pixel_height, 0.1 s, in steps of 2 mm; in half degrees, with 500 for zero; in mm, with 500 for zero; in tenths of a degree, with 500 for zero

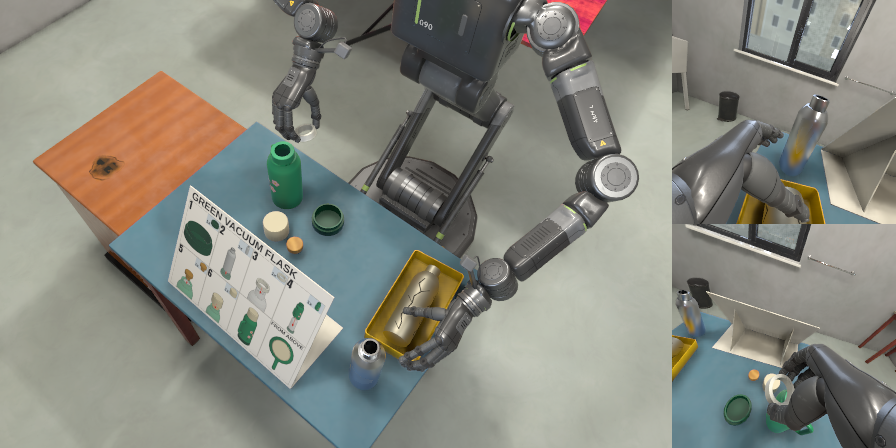R -51 897 778, 23 94 -26, -75 0 -67, 40, tips 16 18 124, 20 73 125, 4 73 125, -12 67 122, -28 69 109. L 170 1076 374, -84 55 3, 13 15 98, 96, tips 15 12 123, 21 -106 124, 4 -106 125, -13 -107 122, -28 -104 102. Base. Camera 1926, 2 86 51, 100 -2 0

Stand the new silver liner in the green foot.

R304129514500500500485t499517497i499488497m500493499r500500500l500500500 L403338425506471518499t500500500i500501500m500500500r500500500l501501500 B500500500
